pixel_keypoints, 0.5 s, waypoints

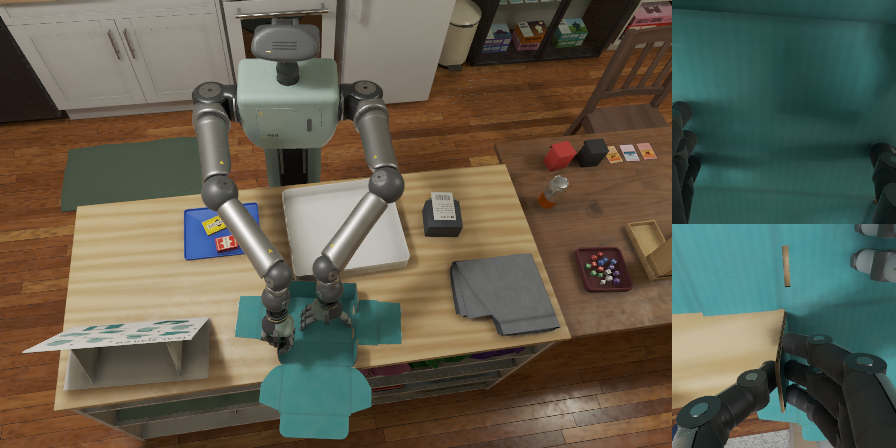R -171 361 1541, -4 70 71, 100 4 1, 0, tips 0 -9 144, 23 7 146, 0 7 147, -23 6 147. L -32 313 1623, -6 57 82, 100 7 3, 126, tips 0 76 144, 23 -75 146, 0 -74 146, -23 -74 147. Base. Camera 1584, 4 -49 -87

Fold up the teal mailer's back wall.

R443625512441664505447665505t500515492i500492497m500491497r500491496 L491623513511649512469646513t500476507i500547507m500500500r500501500 B500500500
